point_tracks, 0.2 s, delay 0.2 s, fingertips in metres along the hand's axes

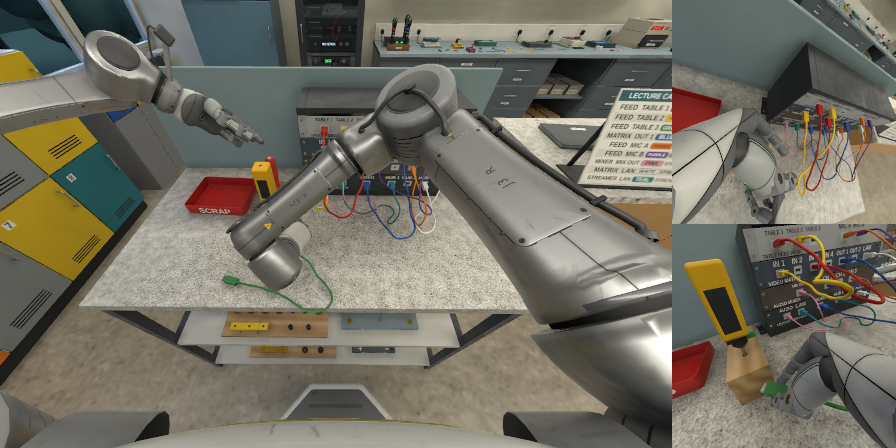R -154 33 639, -52 15 84, 65 -56 51, 7, tips 15 32 135, 18 62 136, 7 49 68, -11 47 60. L -183 -193 501, 85 52 10, -1 21 -98, 16, tips 15 -28 134, 16 -74 135, 7 -47 81, -11 -43 71. Base. Head 0 48. Camera 1411, 0 -67 -75
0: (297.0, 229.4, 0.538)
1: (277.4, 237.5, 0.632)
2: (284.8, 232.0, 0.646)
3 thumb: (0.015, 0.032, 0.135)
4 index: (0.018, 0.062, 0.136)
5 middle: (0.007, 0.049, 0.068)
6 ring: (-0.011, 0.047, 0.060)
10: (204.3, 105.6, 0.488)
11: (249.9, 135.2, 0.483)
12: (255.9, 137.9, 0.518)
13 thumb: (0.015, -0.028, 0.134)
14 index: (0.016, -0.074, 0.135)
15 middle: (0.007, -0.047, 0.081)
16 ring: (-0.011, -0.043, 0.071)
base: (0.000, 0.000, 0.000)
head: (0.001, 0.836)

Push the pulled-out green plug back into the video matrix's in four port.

0: (285.4, 217.8, 0.446)
1: (272.7, 223.7, 0.552)
2: (280.3, 220.3, 0.560)
3 thumb: (0.020, 0.067, 0.121)
4 index: (0.024, 0.029, 0.119)
5 middle: (0.007, 0.048, 0.068)
10: (203.9, 105.7, 0.487)
11: (249.7, 135.4, 0.482)
12: (255.6, 138.0, 0.518)
13 thumb: (0.014, -0.028, 0.135)
16 ring: (-0.011, -0.044, 0.071)
head: (0.001, 0.833)
